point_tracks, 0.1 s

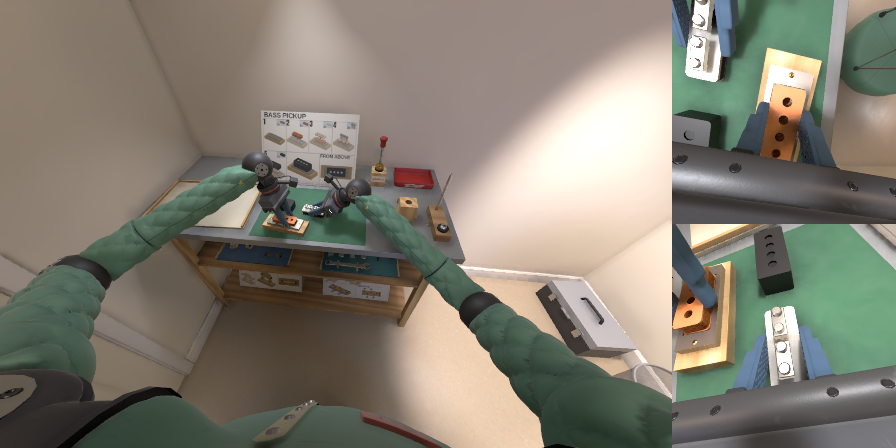R -87 -55 872, -78 26 57, 27 -68 68, 33. L -175 -21 801, 28 73 63, -28 69 -67, 33. Base. Camera 605, 0 -70 -71
0: (336.9, 199.0, 0.804)
1: (310.4, 213.4, 0.854)
2: (315.1, 204.6, 0.890)
10: (270.7, 189.7, 0.726)
11: (282.9, 222.2, 0.783)
12: (289.2, 212.3, 0.819)
base: (0.000, 0.000, 0.000)

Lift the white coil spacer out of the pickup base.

0: (336.6, 199.3, 0.804)
1: (309.3, 215.2, 0.849)
2: (315.7, 203.2, 0.897)
10: (270.7, 190.2, 0.727)
11: (281.6, 224.9, 0.776)
12: (290.5, 210.8, 0.827)
